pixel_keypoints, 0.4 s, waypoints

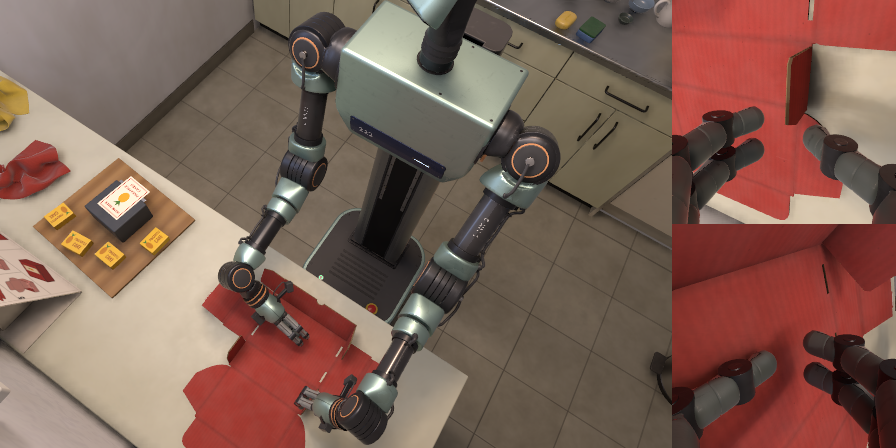R -97 286 1211, 59 69 42, 45 14 -88, 17, tips 0 -14 142, 12 20 147, -12 20 147. L -55 417 1072, -45 25 86, 73 66 18, 25, tips 0 21 145, 12 -21 147, -12 -21 147. Base. Camera 1244, 8 -43 -90

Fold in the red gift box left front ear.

R431622516457657526467672501t500464505i500499500m500499500 L498770523480770520470757522t500492498i500507499m500507499 B500500500
